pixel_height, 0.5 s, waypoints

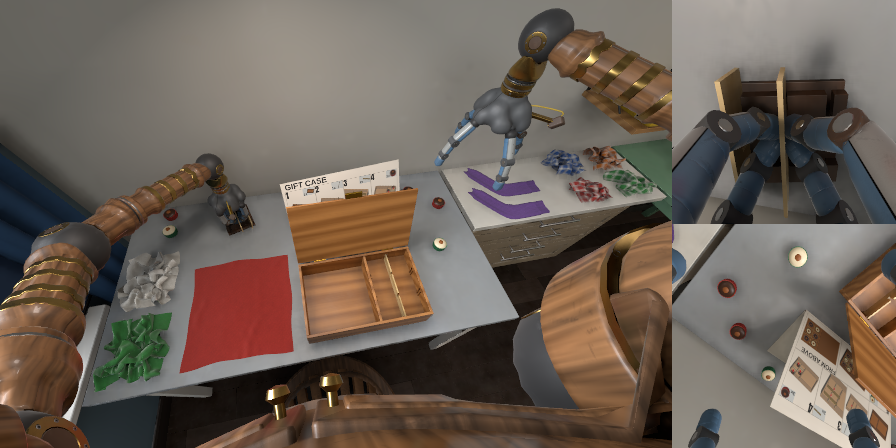R 387 495 561, 0 100 0, -98 0 -19, 195, tips 0 -110 179, 109 0 179, 0 109 179, -109 0 179. L -399 874 616, 0 100 0, -32 0 -95, 3, tips 0 11 177, 12 -2 178, 1 -11 178, -10 1 177. Base. Camera 910, 0 83 56, 100 0 0

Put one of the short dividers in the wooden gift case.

R476154415 L235215050500500500497t500478484i468504476m498534475r529497479 B500500500
